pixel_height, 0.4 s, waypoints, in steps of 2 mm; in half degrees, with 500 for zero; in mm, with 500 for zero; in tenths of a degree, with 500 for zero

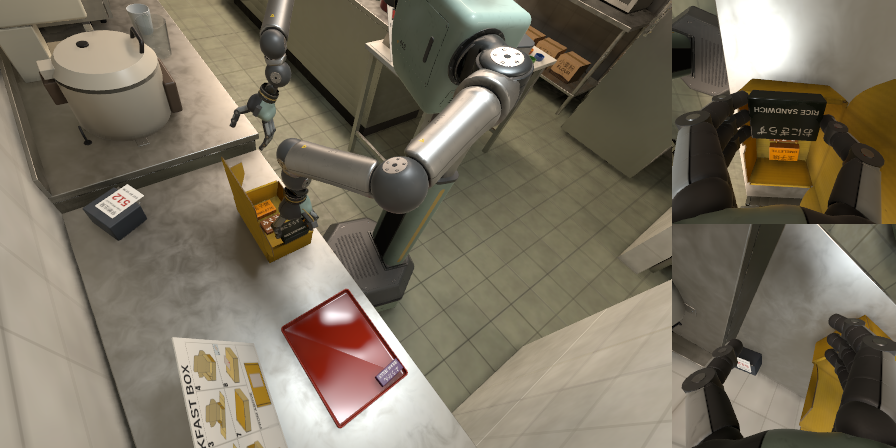R -180 793 901, -40 91 -14, 89 34 -30, 100, tips 0 -59 145, 23 58 147, 0 58 147, -23 58 147. L -6 853 574, 1 100 0, -82 0 -57, 80, tips 0 51 145, 23 -47 147, 0 -46 147, -23 -46 147. Base. Camera 1780, 12 81 57, 99 -15 0

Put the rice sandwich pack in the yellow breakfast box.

R248132493500499500499t500500501i500499500m500499500r500501500 L283221454500500500485t500486500i500508500m500507500r500507500 B500501499
